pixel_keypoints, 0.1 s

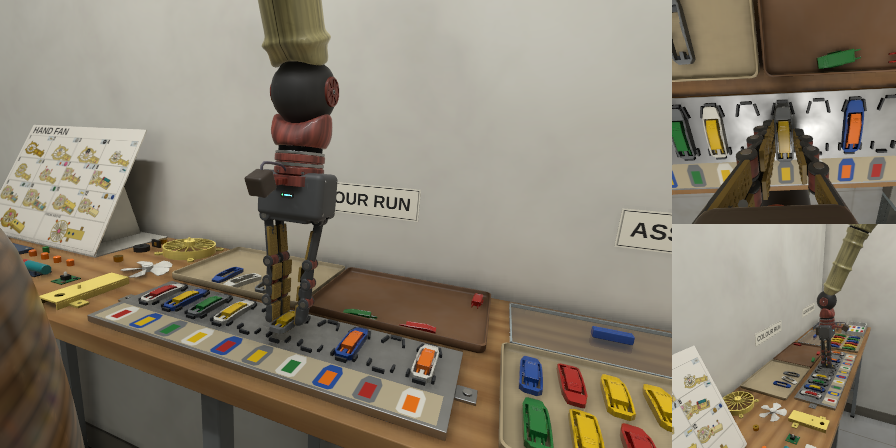R -62 110 511, -8 99 14, 91 13 -38, 22. Base. Camera 267, 4 -97 -22

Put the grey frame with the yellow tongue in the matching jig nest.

R459493503443620500464628507 B500500500
